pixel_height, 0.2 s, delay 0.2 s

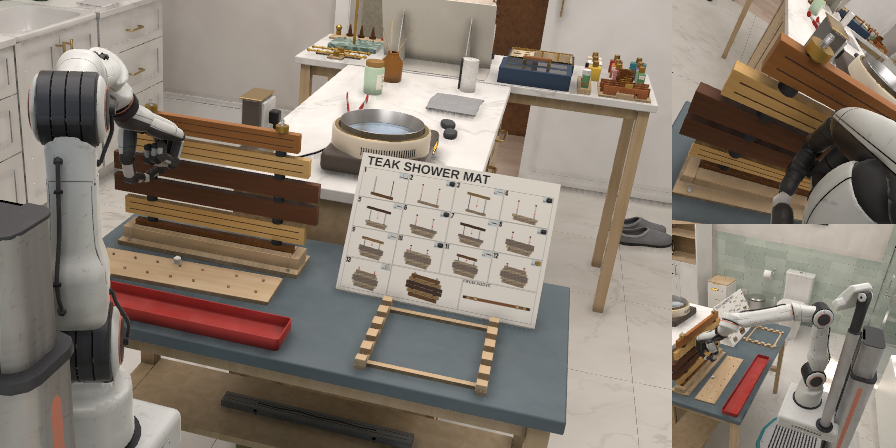R -350 667 1640, 1 100 0, 56 -1 83, 1, tips 24 50 154, 26 82 156, 9 64 89, -14 61 79, -31 59 72. Base. Camera 856, 3 41 91, 100 -7 0

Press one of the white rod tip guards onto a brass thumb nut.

R141135289500478501499t501509496i501491496m500500500r500500500l501500500 B500500500
